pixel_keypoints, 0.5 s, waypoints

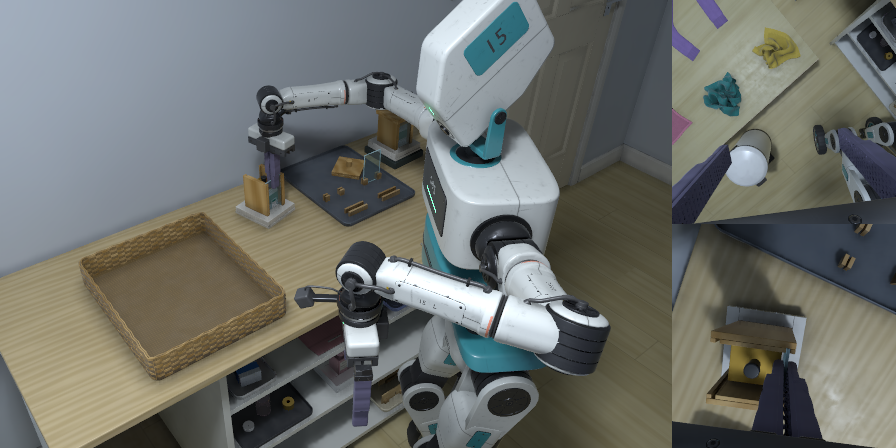R -178 -117 1935, -2 80 60, 81 37 -46, 3. L 33 269 1143, -2 80 60, -8 -60 79, 128. Base. Camera 1196, 2 -80 -60

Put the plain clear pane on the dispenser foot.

R436363487433415489442421487 L521663500 B500500500
